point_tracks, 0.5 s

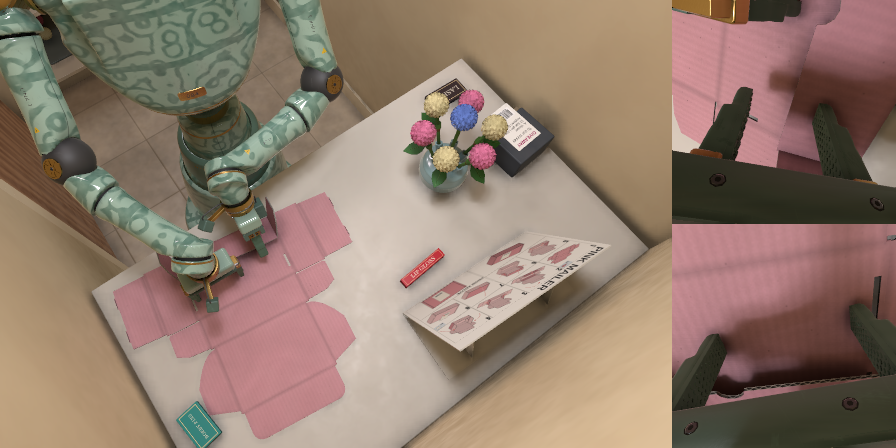R -269 138 1162, 2 37 93, -85 50 -18, 100. L -179 45 1168, 20 68 71, -43 -59 68, 50. Base. Camera 1148, -1 -35 -94
0: (203.8, 267.9, 1.051)
1: (240.5, 269.5, 1.173)
2: (194.1, 296.7, 1.152)
10: (239.7, 206.1, 1.083)
11: (252.4, 233.4, 1.192)
12: (262.3, 252.0, 1.144)
base: (0.000, 0.000, 0.000)

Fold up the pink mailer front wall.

0: (205.0, 269.2, 1.061)
1: (241.2, 270.4, 1.183)
2: (195.2, 297.5, 1.162)
10: (229.6, 183.0, 1.051)
11: (239.8, 205.1, 1.168)
12: (251.0, 226.7, 1.130)
